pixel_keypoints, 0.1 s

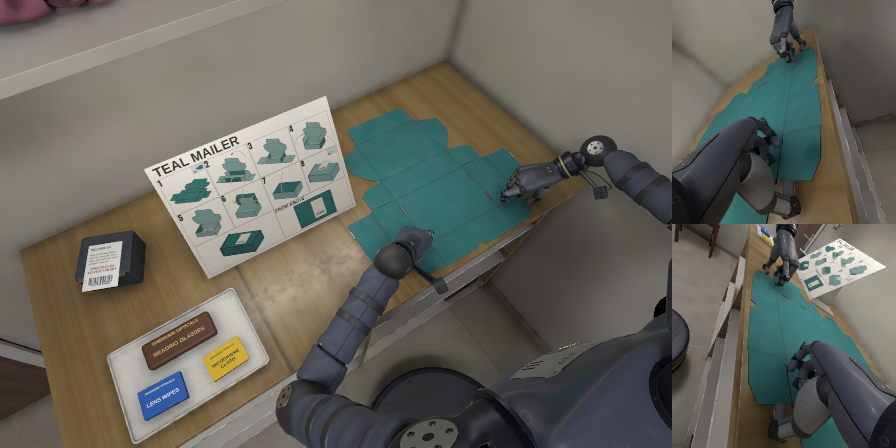R 487 -58 1036, -12 50 86, -99 1 -14, 30, tips 15 16 107, 16 78 107, 6 43 75, -10 40 66, -21 39 60. L 201 82 956, 9 41 91, -57 77 -29, 30, tips 15 -15 107, 16 -78 107, 6 -43 74, -10 -40 66, -22 -39 59. Base. Camera 870, -1 -50 -86

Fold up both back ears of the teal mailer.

R706440486687480487672479489t502500500i499500500m500500500r500500500l500500500 L582527495572562497581543494t501500500i499500500m500500500r500500500l500500500
